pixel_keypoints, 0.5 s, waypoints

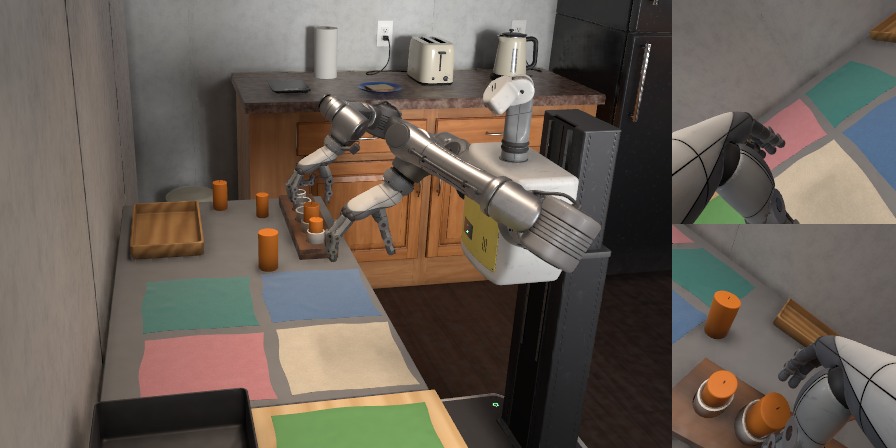R -67 -68 2103, -2 93 38, -99 4 -16, 68, tips 12 9 134, 26 93 136, 7 93 136, -11 44 71. L 50 51 1548, -3 93 38, 98 -6 21, 104, tips 9 10 133, 25 -112 135, 7 -113 135, -11 -113 131. Base. Camera 853, 3 -93 -38

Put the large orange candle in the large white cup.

R464388470481452471446453470t500500500i500500500m500500500r499500499 L526453500 B500500500
